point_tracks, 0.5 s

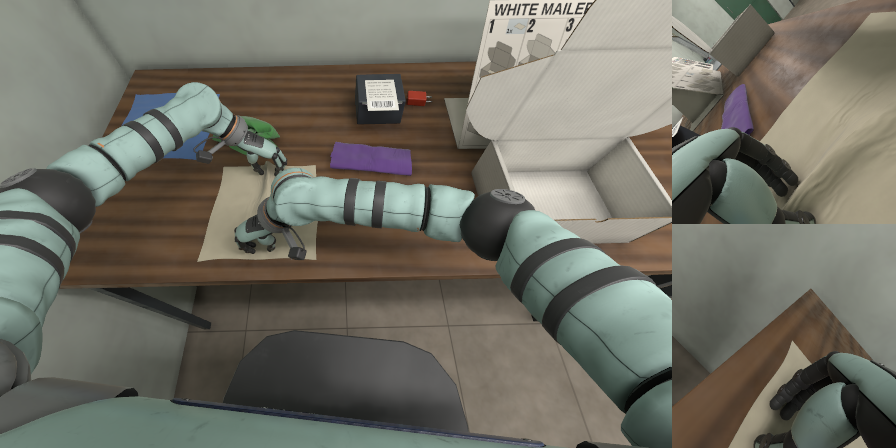R -160 50 602, -1 47 88, -100 0 -1, 23, tips 12 19 105, 18 54 106, 3 55 105. L -160 -128 698, 1 47 88, -100 0 1, 25, tips 13 -17 105, 18 -54 105, 3 -54 105. Base. Head 6 54. Camera 565, -1 -47 -88
0: (243.1, 219.6, 0.496)
1: (268.8, 247.1, 0.602)
2: (248.1, 247.1, 0.601)
3: (0.012, 0.019, 0.105)
4: (0.018, 0.054, 0.106)
5: (0.003, 0.055, 0.105)
10: (256.7, 133.6, 0.592)
11: (260.2, 170.4, 0.698)
12: (278.4, 170.4, 0.698)
13: (0.013, -0.017, 0.105)
14: (0.018, -0.054, 0.105)
15: (0.003, -0.054, 0.105)
base: (0.000, 0.000, 0.000)
head: (0.098, 0.949)

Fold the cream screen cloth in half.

0: (243.9, 220.0, 0.498)
1: (264.5, 247.5, 0.605)
2: (253.0, 247.4, 0.604)
3: (0.012, 0.029, 0.105)
4: (0.018, 0.043, 0.106)
5: (0.003, 0.046, 0.105)
10: (256.9, 134.5, 0.595)
11: (264.3, 171.1, 0.701)
12: (275.0, 171.1, 0.700)
13: (0.013, -0.027, 0.105)
14: (0.018, -0.045, 0.105)
15: (0.003, -0.045, 0.105)
